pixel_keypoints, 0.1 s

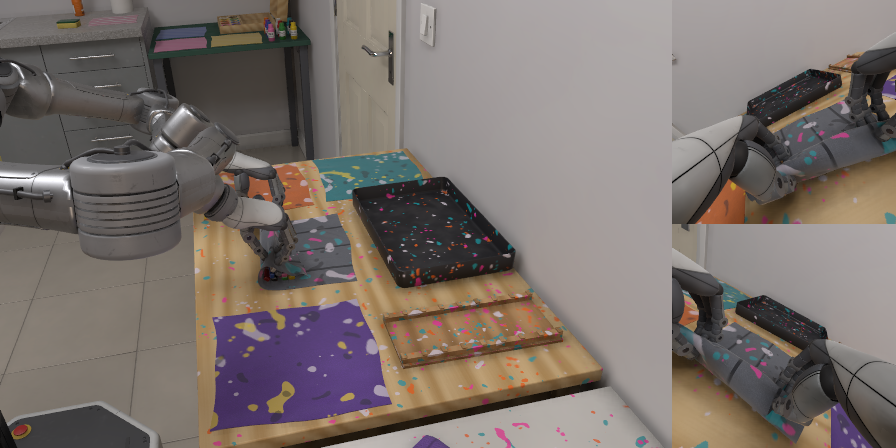R -123 53 1089, 8 76 64, 97 -21 13, 10, tips 17 40 134, 25 66 135, 7 65 135, -11 61 131. L -149 -19 1216, 16 93 34, -97 22 -13, 10, tips 16 -37 134, 25 -64 135, 6 -63 135, -11 -74 131. Base. Camera 1427, -4 -87 -49

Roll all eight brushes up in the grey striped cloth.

R423465500425543500443537500t500500500i500500500m500500500r500501500 L416403500t500501500i500501500m500501500r500500500 B500500500
